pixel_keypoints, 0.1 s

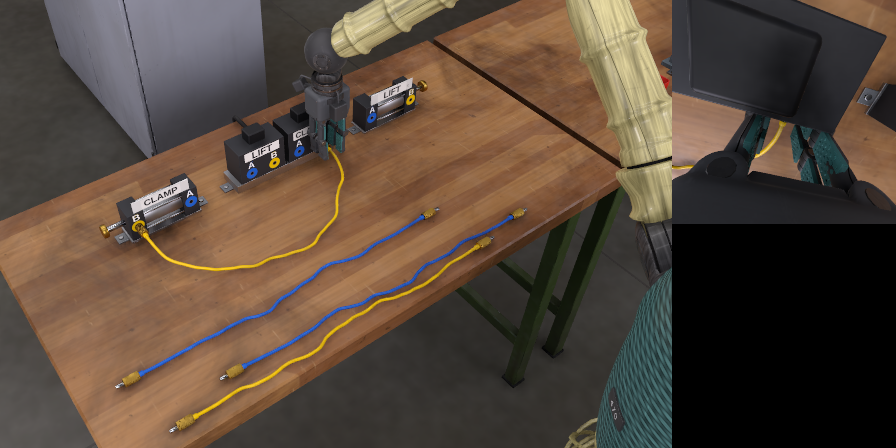R -18 -173 1582, 0 70 71, 81 -42 42, 32. Camera 1069, 1 -69 -72

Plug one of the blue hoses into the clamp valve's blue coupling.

R493308492484383493504370492
